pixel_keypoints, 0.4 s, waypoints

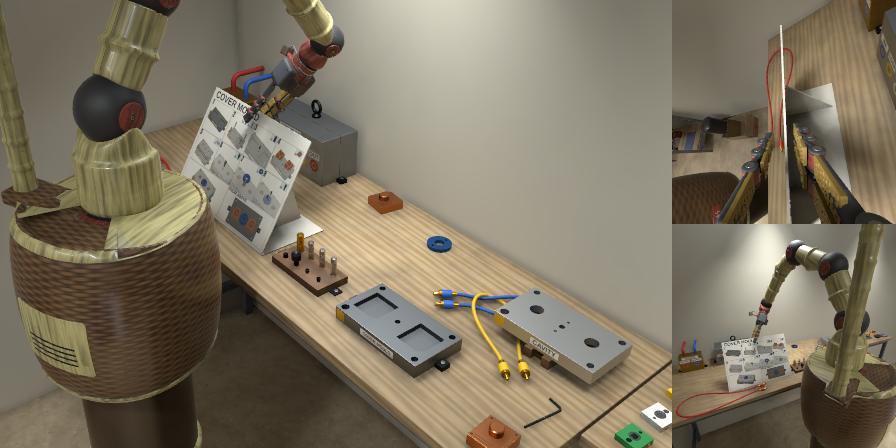R -202 -271 1960, -66 59 47, 66 15 74, 30. Base. Camera 1058, 2 -85 -53

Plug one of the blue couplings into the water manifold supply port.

R459265492423312492437318493 B500500500
